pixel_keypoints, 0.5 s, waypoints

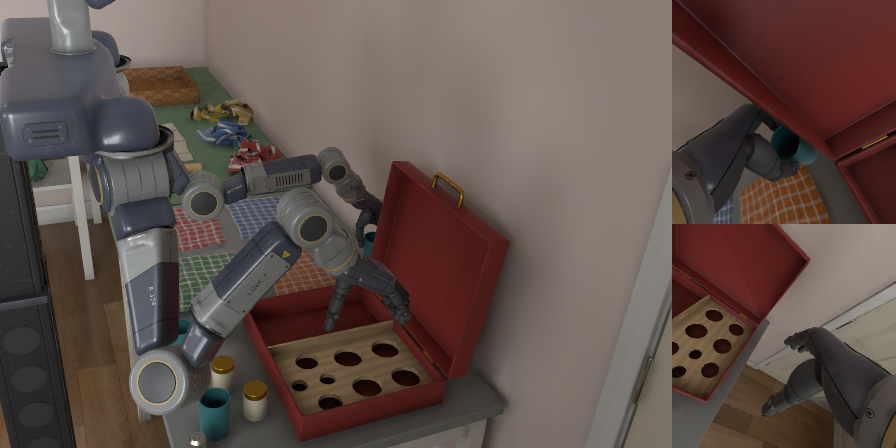R 43 151 1102, -6 88 47, 92 -14 37, 96, tips 15 -12 123, 21 106 124, 4 106 125, -13 107 122, -28 104 102. L 93 40 1670, -5 88 47, -92 14 -37, 51, tips 15 -14 125, 23 -82 125, 6 -79 125, -10 -41 57, -22 -41 52. Base. Camera 952, 5 -88 -47

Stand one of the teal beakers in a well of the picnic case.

R531542500 L510445471496516473517511470t500488499i499506500m500507499r499497498l500500500 B500500500
